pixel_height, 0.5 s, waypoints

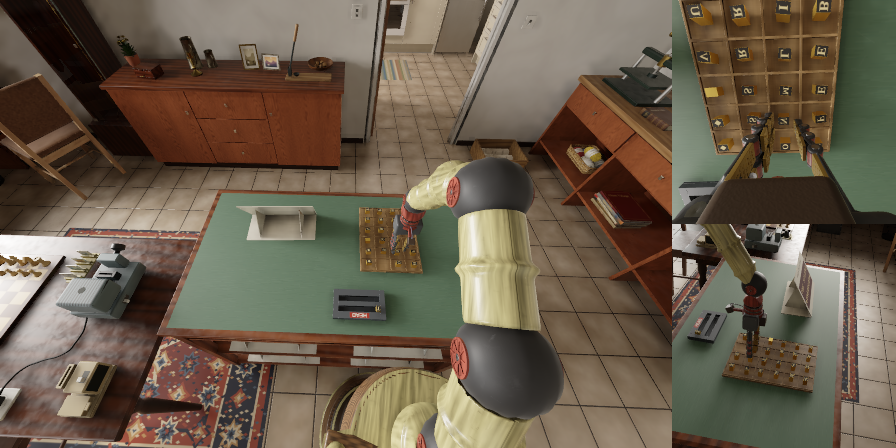R 254 875 529, 0 100 -1, 100 0 -3, 32. Base. Camera 941, 0 81 59, 100 0 0

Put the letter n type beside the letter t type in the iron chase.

R398246066 B500500500
